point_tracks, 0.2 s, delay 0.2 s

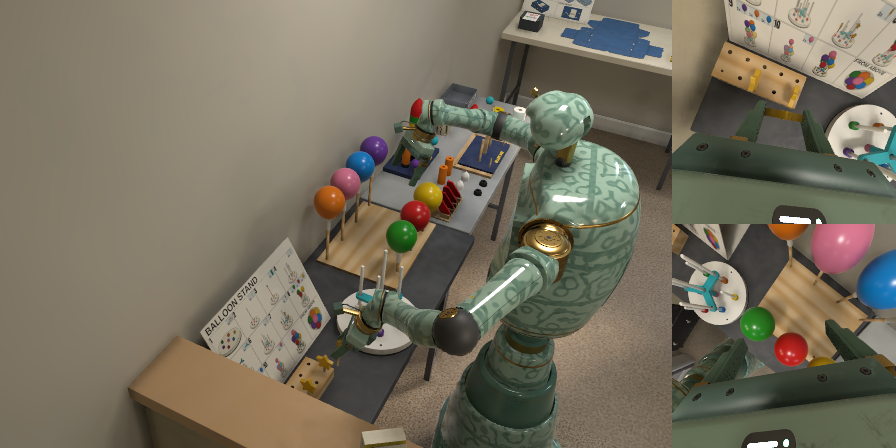R 211 -161 2064, -38 80 46, -39 -59 71, 109. L 9 315 1716, -51 57 64, 30 -58 76, 50. Base. Camera 1497, 4 -78 -62
0: (419.8, 137.7, 2.008)
1: (412.8, 182.4, 2.018)
2: (393.6, 160.2, 2.110)
10: (363.5, 323.0, 1.639)
11: (342.5, 335.6, 1.742)
12: (334.5, 355.1, 1.690)
base: (0.000, 0.000, 0.000)

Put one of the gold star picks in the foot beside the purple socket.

0: (419.7, 137.7, 2.008)
1: (412.7, 182.4, 2.018)
2: (393.6, 160.2, 2.110)
10: (374.1, 319.3, 1.668)
11: (361.3, 328.9, 1.781)
12: (346.5, 341.1, 1.746)
